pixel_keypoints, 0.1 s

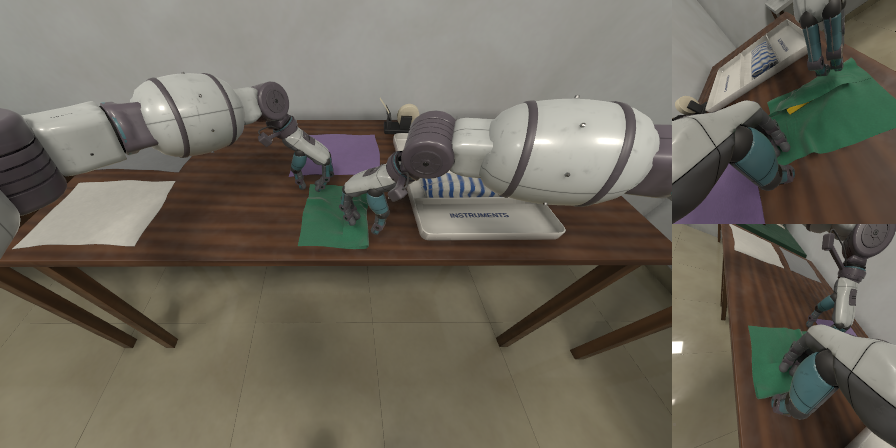R 69 -4 625, 7 72 69, -77 -40 50, 44, tips 21 26 153, 30 89 155, 6 93 155. L -75 -119 769, -13 67 73, -98 0 -17, 25, tips 21 -35 153, 30 -80 155, 6 -81 154. Base. Head 0 49. Camera 1322, 0 -66 -75

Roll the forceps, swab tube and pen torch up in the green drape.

R527441484537513482520495485t500502500i500498500m500497500 L477389504464440502482441504t500500500i500498500m500501500 B500500500 E500500
